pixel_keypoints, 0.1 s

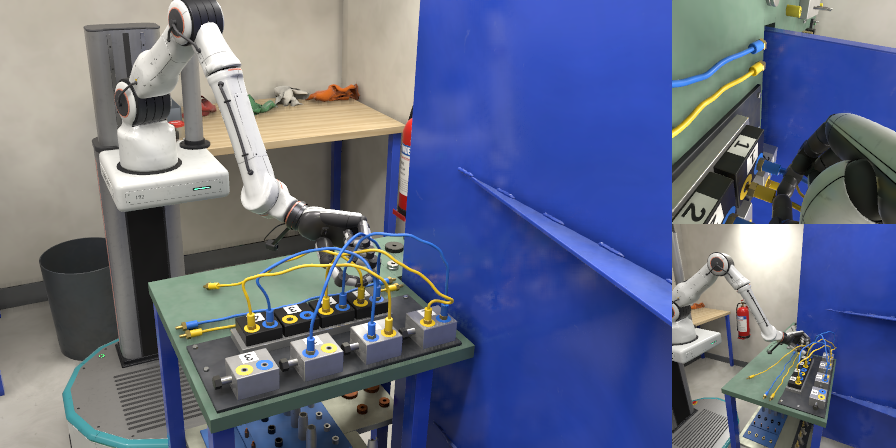R 57 125 1399, 37 76 -54, 90 -16 40, 0, tips 26 56 155, 26 74 158, 9 64 89, -14 61 79, -31 59 72. Base. Camera 787, 2 -91 -41

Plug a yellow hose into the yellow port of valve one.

R505527502520595501532591503t503526484i506474481m500500500r500500500l501500500 B500500500
